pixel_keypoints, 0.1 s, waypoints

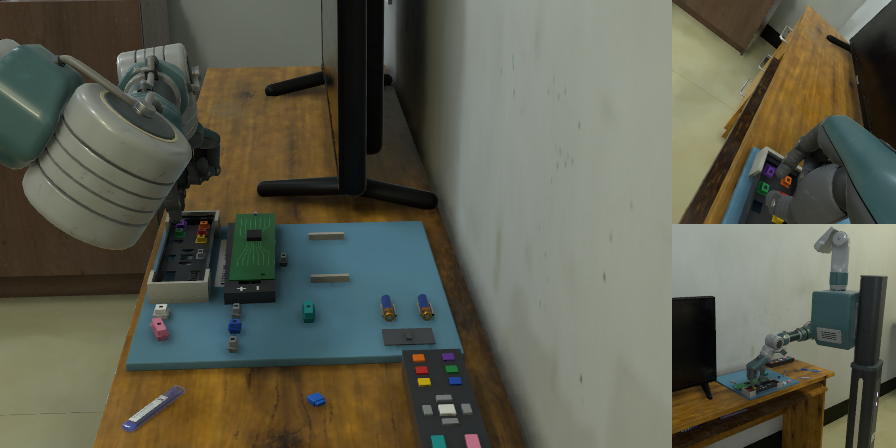R -195 -21 1216, 2 90 44, 3 -44 90, 5, tips 15 32 124, 16 61 125, 7 44 70, -10 41 64, -22 40 57. Base. Camera 516, -1 -92 -39

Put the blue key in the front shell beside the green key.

R342332455349484454353468459t500500500i500500500m500500501r500500501l501499501 B500500500
